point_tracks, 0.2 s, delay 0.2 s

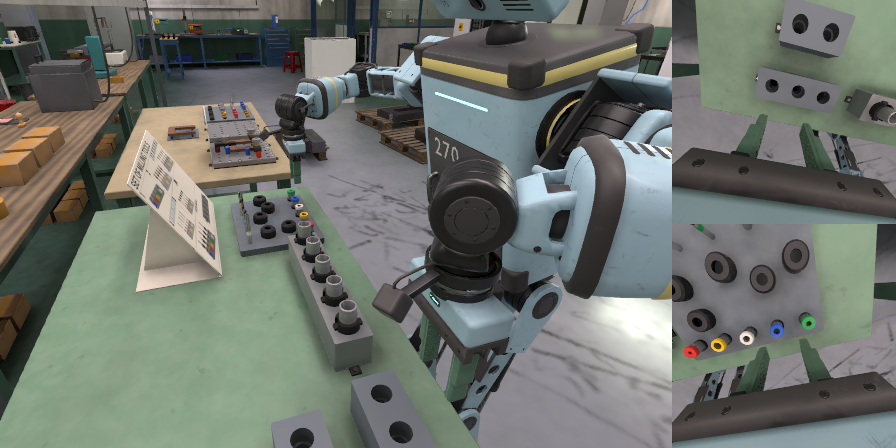R -124 -146 1205, 1 87 49, -29 -47 84, 43. L 120 164 442, 0 88 48, -31 -46 83, 46. Base. Camera 1413, 1 -88 -48
0: (292.4, 137.3, 1.146)
1: (296.8, 179.3, 1.179)
2: (292.6, 171.8, 1.232)
10: (457.2, 282.8, 0.385)
11: (426.2, 346.9, 0.470)
12: (457.7, 392.0, 0.415)
base: (0.000, 0.000, 0.000)

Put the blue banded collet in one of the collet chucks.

0: (291.9, 138.0, 1.144)
1: (296.4, 180.0, 1.176)
2: (292.1, 172.4, 1.229)
10: (457.7, 282.3, 0.385)
11: (426.4, 346.6, 0.470)
12: (458.0, 391.7, 0.414)
